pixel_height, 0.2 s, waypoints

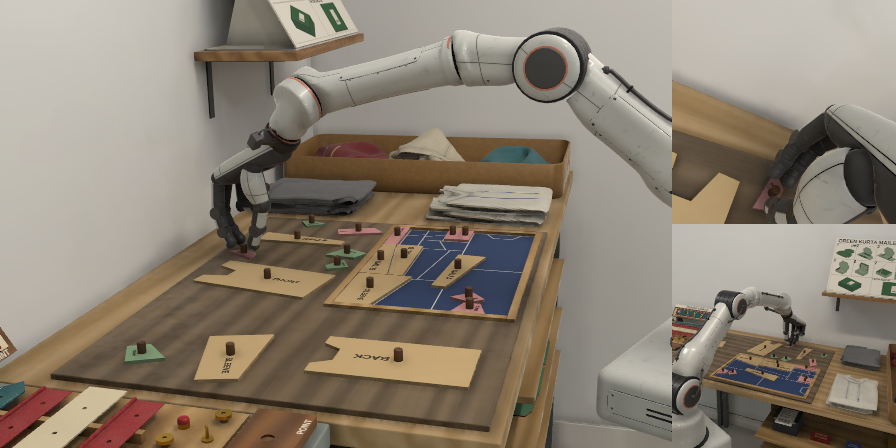R -180 461 1556, 0 100 0, -81 0 58, 21, tips 22 46 177, 34 88 178, 9 88 178, -14 57 94, -31 56 85. Base. Camera 503, -1 27 96, 100 3 0

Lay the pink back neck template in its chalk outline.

R243239038500500500501t500500500i500500500m500500500r500500499l501499500 B500500500
